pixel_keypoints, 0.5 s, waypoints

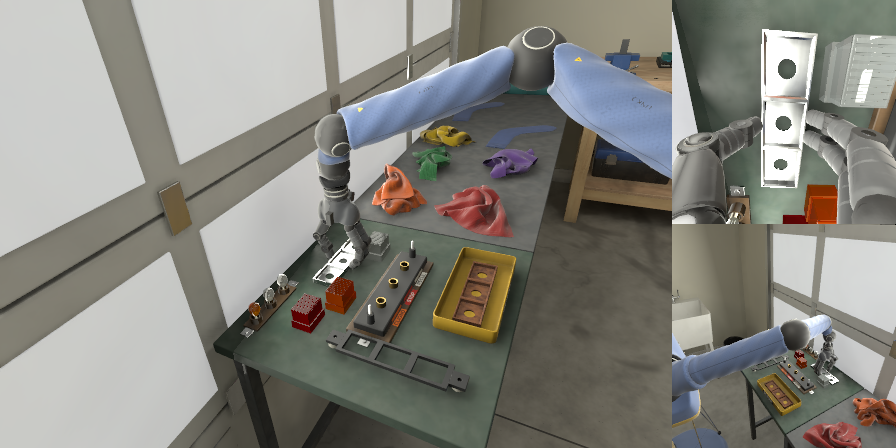R 19 84 1118, 10 85 51, 87 18 -47, 54, tips 0 -39 177, 15 37 178, -15 37 178. Base. Camera 1465, -9 -86 -51

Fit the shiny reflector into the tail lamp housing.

R508463452502522452521529458t500515497i500489498m500491498 B500500500
